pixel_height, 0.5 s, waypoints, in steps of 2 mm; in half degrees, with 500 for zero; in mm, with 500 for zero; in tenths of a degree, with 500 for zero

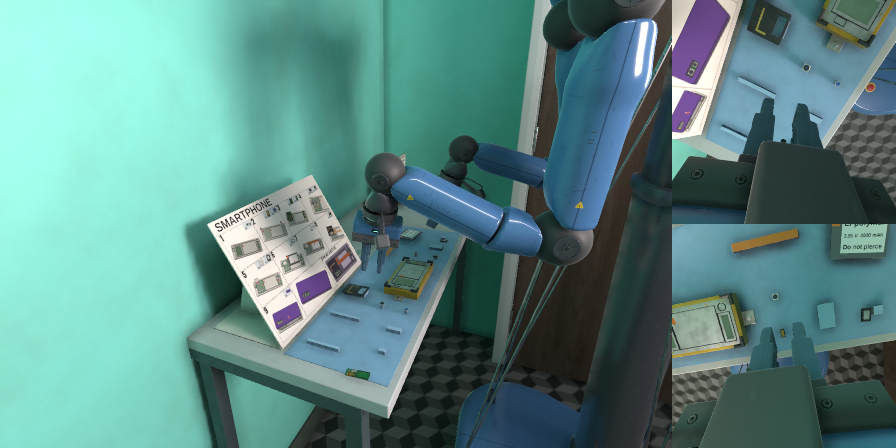R 263 411 1041, -28 95 14, 45 0 89, 19. L 59 385 740, -10 96 26, 97 15 -20, 22. Base. Camera 1309, -2 36 93, 100 5 0

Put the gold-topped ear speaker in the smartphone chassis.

R434223448500498499500 L396285448511441484500 B500500500
